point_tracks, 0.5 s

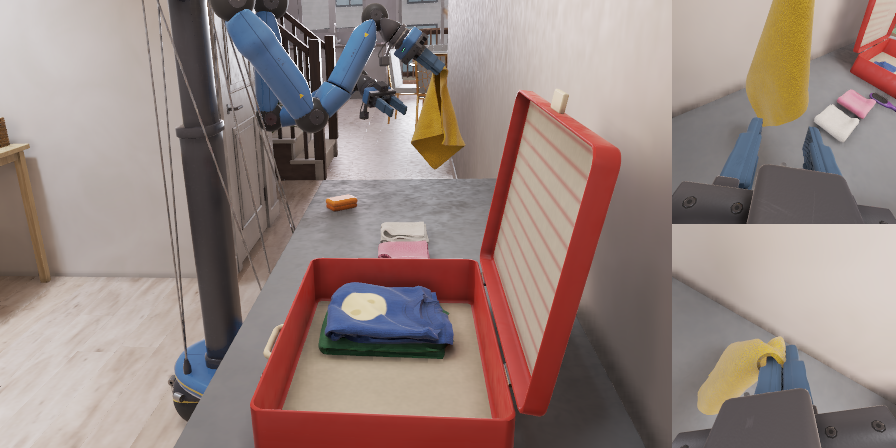R 285 -438 1690, 80 59 11, 32 -26 -91, 6. L 190 -356 1893, 53 58 -62, -83 21 -51, 44. Base. Camera 574, -4 -95 -32
0: (403.2, 39.9, 1.676)
1: (434.7, 69.0, 1.702)
2: (439.1, 64.3, 1.678)
10: (373.9, 92.2, 1.967)
11: (387.7, 110.6, 1.876)
12: (403.6, 108.2, 1.909)
base: (0.000, 0.000, 0.000)

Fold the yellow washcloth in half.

0: (404.3, 39.3, 1.664)
1: (435.4, 67.6, 1.701)
2: (438.3, 66.2, 1.681)
